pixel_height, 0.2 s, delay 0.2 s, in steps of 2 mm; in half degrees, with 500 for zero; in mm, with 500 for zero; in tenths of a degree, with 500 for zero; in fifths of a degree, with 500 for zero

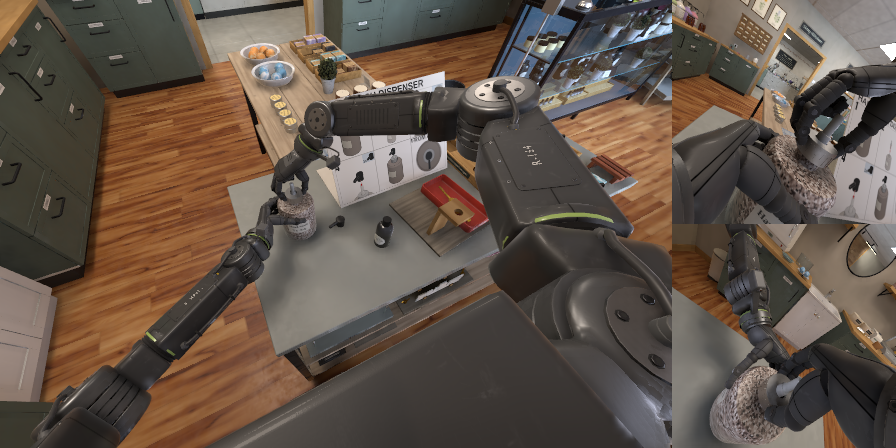R -105 474 437, 2 100 1, -96 3 -27, 34, tips 12 16 105, 21 63 105, 6 63 105, -8 33 52, -18 33 46. L -116 524 432, 77 26 58, 60 0 -80, 81, tips 13 13 102, 18 -89 104, 3 -87 106, -11 -86 104, -23 -83 88. Base. Head -25 54. Camera 1482, 0 81 59, 100 0 0

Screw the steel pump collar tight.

R293193504499590502485t503528492i498486497m499485495r500500497l500500498 L291207479500500500493t498490502i500509503m500502500r500502500l500498499 B500500500
